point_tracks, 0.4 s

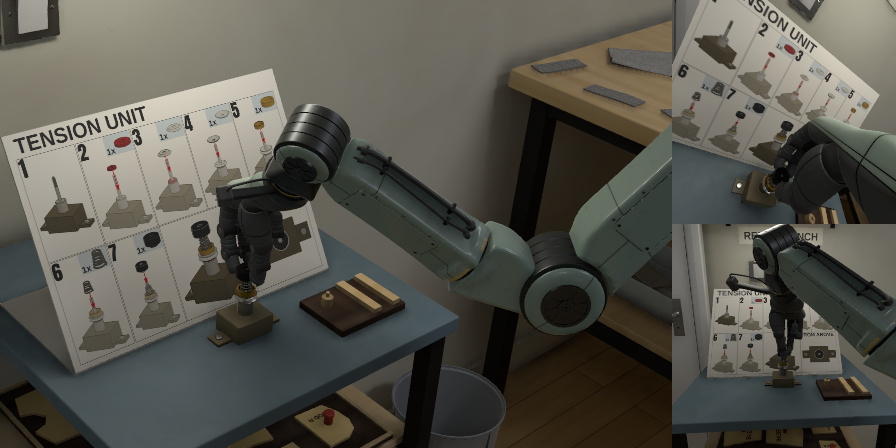R -114 55 1409, -8 87 49, -42 -47 78, 14, tips 13 39 147, 32 73 149, 7 73 149, -13 50 70. Base. Camera 850, 8 -87 -49
0: (250.6, 183.2, 1.350)
1: (251.3, 272.7, 1.396)
2: (241.8, 259.2, 1.422)
3: (0.013, 0.039, 0.147)
4: (0.032, 0.073, 0.149)
5: (0.007, 0.073, 0.149)
6: (-0.013, 0.050, 0.070)
base: (0.000, 0.000, 0.000)

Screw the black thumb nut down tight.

0: (251.2, 182.9, 1.350)
1: (247.9, 269.4, 1.401)
2: (246.5, 260.9, 1.419)
3: (0.026, 0.073, 0.133)
4: (0.028, 0.058, 0.144)
5: (0.007, 0.055, 0.141)
6: (-0.013, 0.051, 0.068)
base: (0.000, 0.000, -0.001)
